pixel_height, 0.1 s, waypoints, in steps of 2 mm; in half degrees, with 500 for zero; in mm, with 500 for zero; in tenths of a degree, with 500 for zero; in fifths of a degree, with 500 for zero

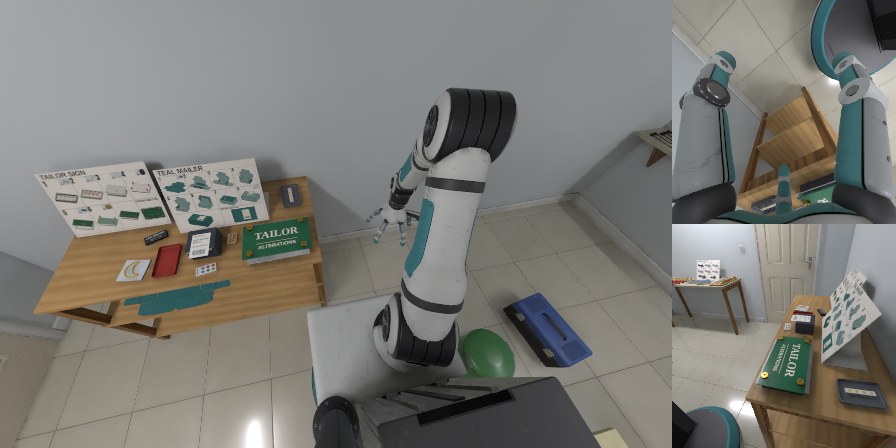R 222 781 525, 0 100 0, -98 0 -20, 158, tips 0 -90 147, 85 -28 147, 53 73 147, -53 73 147, -85 -28 147. Base. Head -11 55. Camera 1713, 0 82 57, 100 0 0

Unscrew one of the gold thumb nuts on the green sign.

R388226466500500500500 B501518500 E502500
